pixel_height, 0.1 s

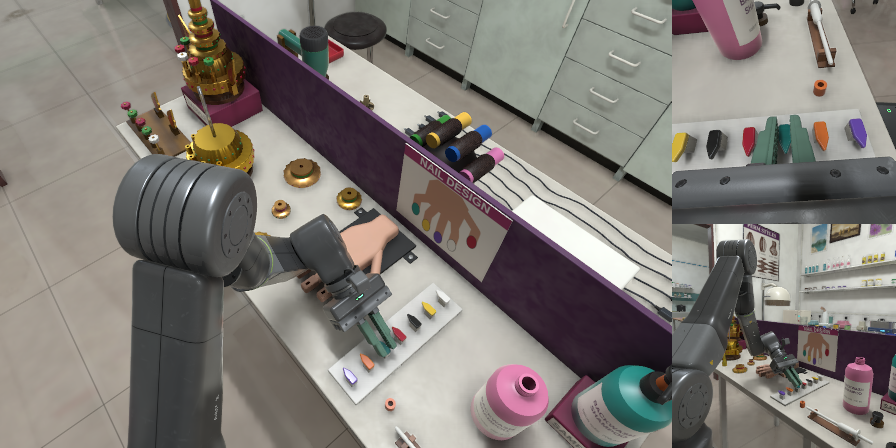R 68 749 285, 51 60 -62, -77 0 -63, 12. Base. Camera 792, -2 80 60, 100 3 0

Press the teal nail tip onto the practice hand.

R384341058501498500488
